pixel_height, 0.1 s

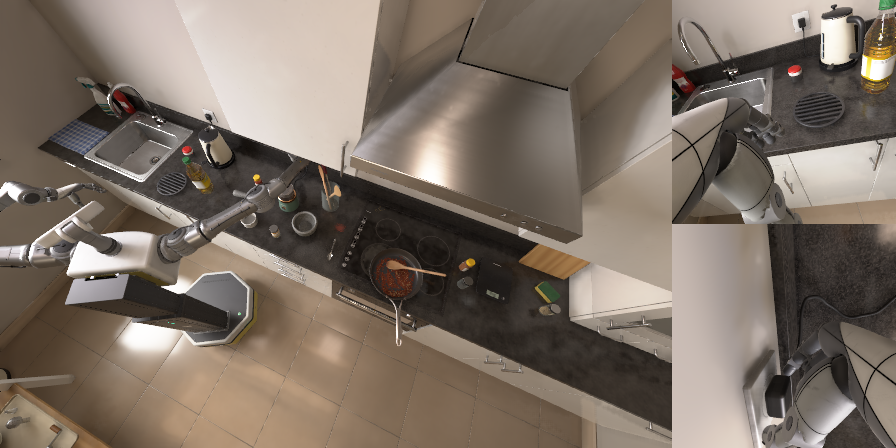R -233 1151 1114, -37 28 89, 22 95 -21, 42, tips 12 10 134, 16 91 135, 7 47 80, -11 43 72. L -1201 1113 696, 30 95 -5, -13 -1 -99, 104, tips 9 10 133, 25 -113 135, 7 -112 136, -11 -113 131. Base. Camera 1338, 2 89 46, 100 -2 0

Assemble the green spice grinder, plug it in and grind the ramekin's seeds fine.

R293147189500500501509t499492500i500508500m500500500r500500500 L094200225500500500500i500500500m500500500r500500500 B500500500
